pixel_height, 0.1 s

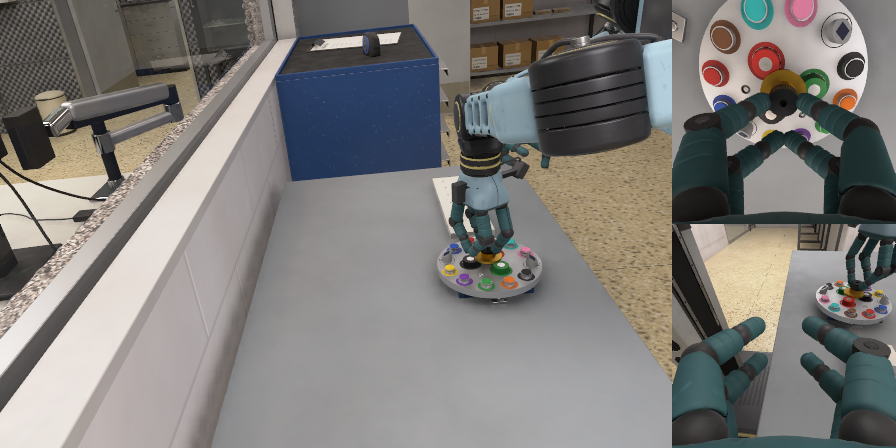R 348 421 1010, 7 27 -96, -100 0 -7, 30, tips 19 -23 131, 19 23 131, -19 23 131, -19 -23 131. L 184 464 765, 0 100 0, 42 0 -91, 19, tips 19 17 131, 19 -18 131, -19 -6 128, -19 7 128. Base. Camera 531, -5 46 89, 99 11 0

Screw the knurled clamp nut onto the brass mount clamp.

R533156110500500500499t500500500i500500500m500500500r500500500 L478244067500524500485t500486495i500521491m500508496r500492496 B500500500
